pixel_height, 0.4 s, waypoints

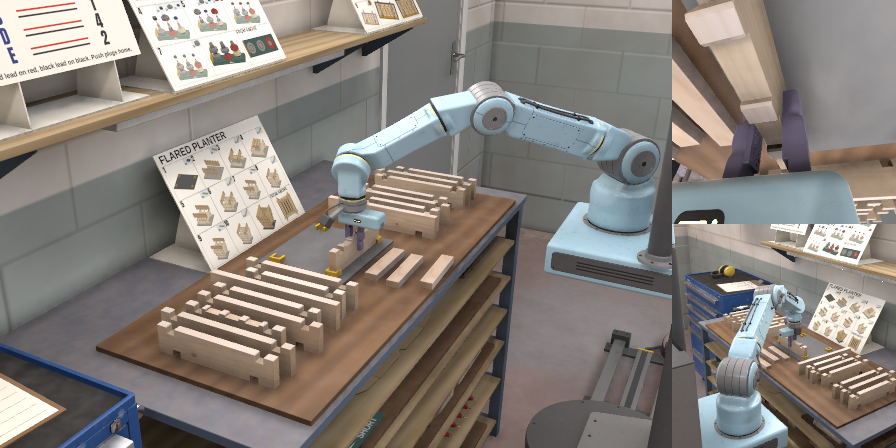R 38 740 1649, 0 100 0, -88 0 48, 16. Base. Camera 795, 0 39 92, 100 0 0

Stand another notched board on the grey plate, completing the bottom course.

R350242056500500500511
